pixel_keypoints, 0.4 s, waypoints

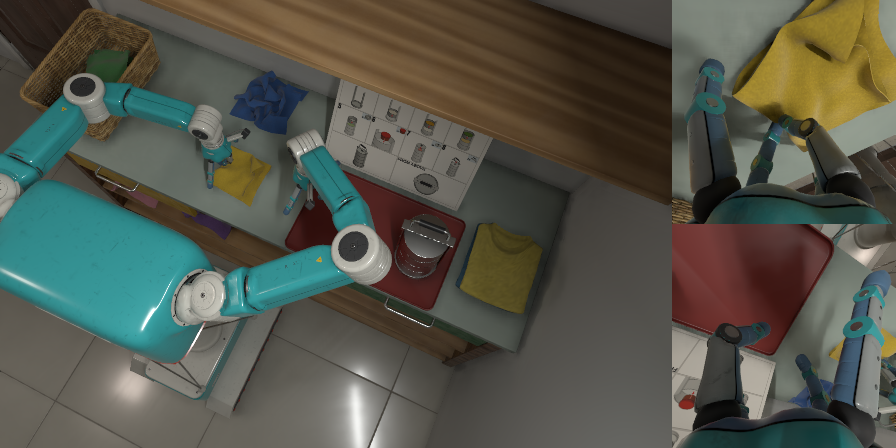R -61 -90 1285, 1 34 94, -72 -65 24, 44, tips 0 -29 123, 92 0 112, 0 29 124, -93 0 111. L -325 -178 1450, 0 35 94, 92 36 -14, 0, tips 0 1 123, 79 0 120, 0 -9 128, -81 0 120. Base. Camera 1330, 0 -34 -94

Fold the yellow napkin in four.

R473415500t500499500i504500496m500500500r498500498 L375367476388401478381397478t500474477i497500501m500547458r496500497
